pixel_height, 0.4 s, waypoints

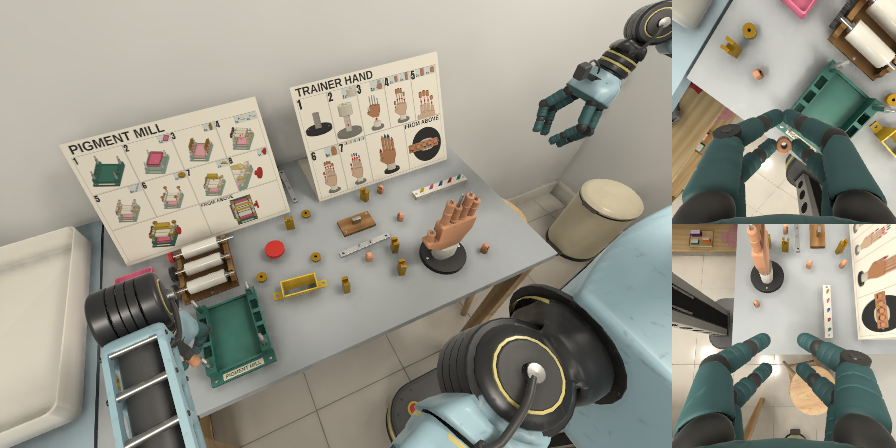R 442 439 578, -46 87 -20, -40 0 92, 26, tips 18 -21 131, 19 21 131, -19 21 131, -19 -21 131. L -277 547 168, -19 98 10, 49 1 87, 0, tips 19 5 131, 19 -8 130, -19 -15 131, -19 15 131. Base. Camera 676, -3 79 62, 100 3 0

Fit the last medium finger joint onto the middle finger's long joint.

R550132237500500500500t500500500i500500500m500500500r500500500 L257303165486563485500t500498499i500504499m500504499r500496499 B500500500
